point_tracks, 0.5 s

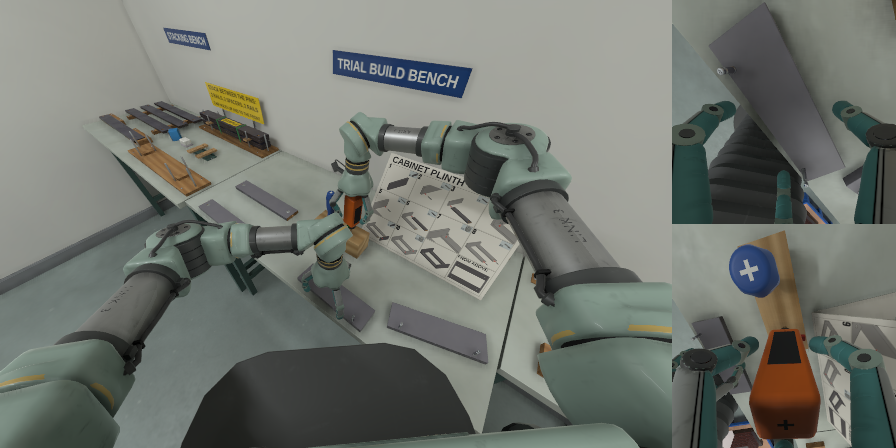R 52 -34 675, 0 71 71, 99 -10 10, 65, tips 0 -41 147, 35 20 146, -35 20 146. L -14 188 622, 0 70 71, 64 -54 54, 119, tips 0 68 147, 58 -34 147, -58 -34 147. Base. Camera 621, 0 -70 -71
0: (355.0, 177.9, 0.590)
1: (338.5, 213.0, 0.671)
2: (366.2, 210.4, 0.679)
3: (0.000, -0.041, 0.147)
4: (0.035, 0.020, 0.146)
5: (-0.035, 0.020, 0.146)
10: (329.2, 266.3, 0.537)
11: (345.5, 274.1, 0.659)
12: (312.5, 309.6, 0.584)
13: (0.000, 0.068, 0.147)
14: (0.058, -0.034, 0.147)
15: (-0.058, -0.034, 0.147)
base: (0.000, 0.000, 0.000)

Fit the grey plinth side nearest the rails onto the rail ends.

0: (356.9, 148.5, 0.531)
1: (338.5, 191.0, 0.611)
2: (369.0, 188.4, 0.620)
4: (0.036, 0.020, 0.146)
10: (329.1, 273.4, 0.558)
11: (343.4, 281.7, 0.676)
12: (314.9, 312.2, 0.611)
13: (0.000, 0.055, 0.147)
14: (0.048, -0.028, 0.147)
15: (-0.049, -0.028, 0.147)
